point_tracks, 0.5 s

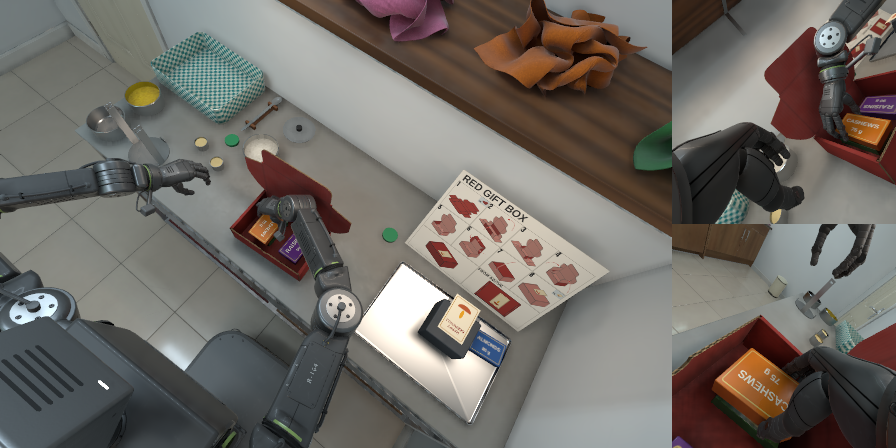R -196 -11 983, -9 40 91, -83 -53 15, 62, tips 13 4 105, 18 80 107, 3 77 106, -10 76 102, -23 78 90. L -366 -100 864, 13 25 96, -80 60 -5, 36, tips 13 -15 104, 18 -63 105, 3 -64 106, -10 -64 102, -23 -66 92. Base. Camera 967, 8 -40 -91
0: (266.1, 200.9, 0.873)
1: (281.1, 226.6, 0.976)
2: (259.4, 212.3, 0.989)
3: (0.013, 0.004, 0.105)
4: (0.018, 0.080, 0.107)
5: (0.003, 0.077, 0.106)
6: (-0.010, 0.076, 0.102)
7: (-0.023, 0.078, 0.090)
10: (169.9, 166.7, 0.749)
11: (189.0, 191.8, 0.863)
12: (206.1, 179.4, 0.866)
13: (0.013, -0.015, 0.104)
14: (0.018, -0.063, 0.105)
15: (0.003, -0.064, 0.106)
16: (-0.010, -0.064, 0.102)
17: (-0.023, -0.066, 0.092)
base: (0.000, 0.000, 0.000)

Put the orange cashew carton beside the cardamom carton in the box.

0: (266.9, 203.3, 0.885)
1: (279.7, 227.0, 0.989)
2: (262.3, 215.4, 1.000)
3: (0.012, 0.014, 0.105)
5: (0.004, 0.069, 0.105)
6: (-0.010, 0.074, 0.102)
10: (169.7, 166.7, 0.750)
11: (188.8, 191.9, 0.863)
12: (206.0, 179.3, 0.866)
13: (0.012, -0.016, 0.105)
17: (-0.024, -0.066, 0.092)
